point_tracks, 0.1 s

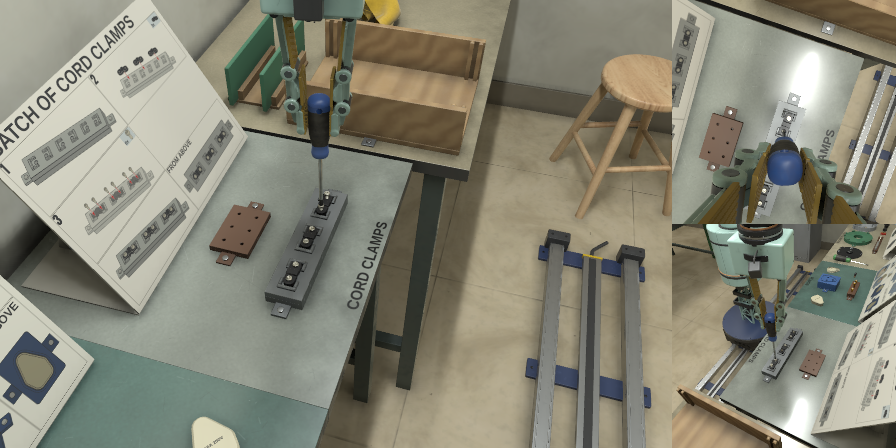R -24 -150 863, 0 70 72, 99 8 -8, 32. Camera 726, 0 -70 -71
0: (315.5, 33.7, 0.778)
1: (299.1, 112.4, 0.866)
2: (336.5, 114.8, 0.861)

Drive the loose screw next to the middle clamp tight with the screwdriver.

0: (314.6, 37.4, 0.781)
1: (309.9, 114.7, 0.870)
2: (322.7, 118.6, 0.864)
